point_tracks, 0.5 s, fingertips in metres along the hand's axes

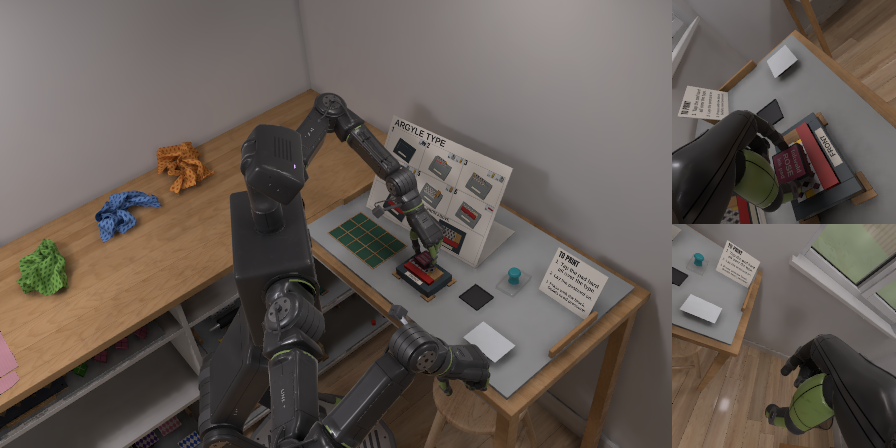R 240 304 1302, 10 73 67, 92 -34 22, 26, tips 15 18 124, 15 75 126, 7 43 74, -10 40 66, -21 39 59. L 245 91 1878, 10 73 68, -63 -48 61, 25, tips 14 -19 124, 17 -73 125, 7 -45 62, -11 -43 56, -22 -41 51. Base. Camera 1438, -11 -73 -67
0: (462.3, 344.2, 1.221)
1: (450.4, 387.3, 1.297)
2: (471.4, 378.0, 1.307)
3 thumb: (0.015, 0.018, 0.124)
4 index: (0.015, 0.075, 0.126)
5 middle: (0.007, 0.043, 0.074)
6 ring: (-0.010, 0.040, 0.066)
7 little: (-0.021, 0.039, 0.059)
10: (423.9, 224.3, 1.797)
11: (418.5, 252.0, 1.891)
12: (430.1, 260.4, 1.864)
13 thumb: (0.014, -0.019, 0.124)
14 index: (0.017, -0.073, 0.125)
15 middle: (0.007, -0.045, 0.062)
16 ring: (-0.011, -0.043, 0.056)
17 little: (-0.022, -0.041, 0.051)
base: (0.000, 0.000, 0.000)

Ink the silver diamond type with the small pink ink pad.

0: (462.4, 344.0, 1.221)
1: (450.5, 387.2, 1.296)
2: (471.5, 377.9, 1.307)
4 index: (0.014, 0.074, 0.126)
6 ring: (-0.010, 0.040, 0.065)
7 little: (-0.022, 0.039, 0.059)
10: (428.8, 229.7, 1.790)
11: (425.1, 258.7, 1.880)
12: (432.9, 264.3, 1.862)
13 thumb: (0.020, -0.061, 0.108)
14 index: (0.021, -0.032, 0.107)
15 middle: (0.007, -0.045, 0.063)
16 ring: (-0.010, -0.043, 0.056)
17 little: (-0.021, -0.041, 0.051)
